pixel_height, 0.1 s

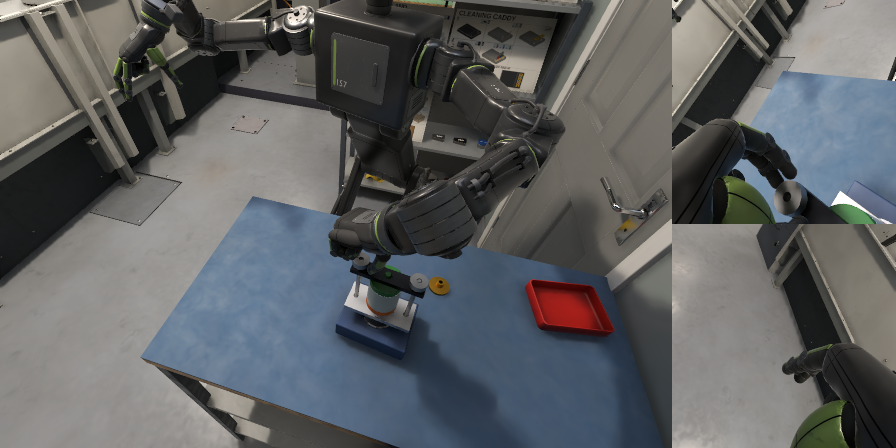R -437 368 774, 1 100 1, -84 1 -54, 96, tips 15 -12 123, 24 105 124, 6 106 125, -10 40 66, -21 39 60. L 54 436 322, 0 100 0, 65 0 -76, 32, tips 15 -23 124, 24 -70 125, 6 -70 125, -10 -40 66, -22 -39 60. Base. Camera 639, 2 74 67, 100 -2 0

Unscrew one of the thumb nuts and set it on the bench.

R153088271t500500500i499500500r500500500l500499501 L362257203500498500494t500496500i500504500m500504500l500500499
